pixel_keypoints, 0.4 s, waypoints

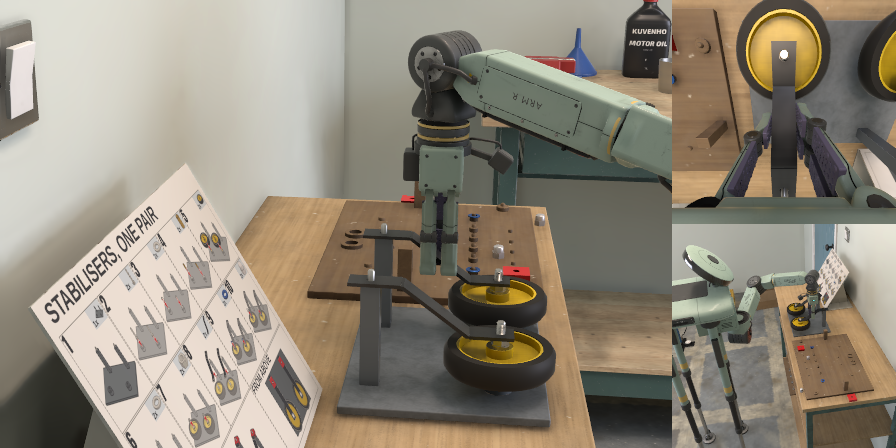R 130 40 1343, 0 96 30, -13 29 -95, 27. Base. Camera 551, 0 -95 -30

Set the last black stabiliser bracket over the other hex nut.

R604409500602535505601558495 B500500500
